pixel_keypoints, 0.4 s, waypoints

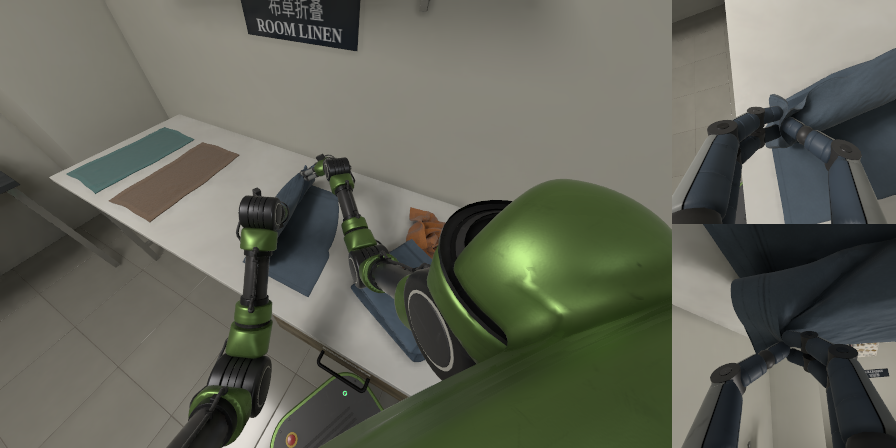R -124 -213 979, -72 7 69, -47 67 -57, 0, tips 0 -3 140, 12 7 144, -12 9 145. L -237 8 733, -55 27 79, 68 -40 61, 0, tips 0 7 141, 12 -9 145, -12 -8 144. Base. Head -35 50. Camera 1549, 0 -64 -77

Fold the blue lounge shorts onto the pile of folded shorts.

R495424516477430513474434513t500517490i500484492m500481491 L452511535441521533434526526t500480489i500519491m500517492 B500500500
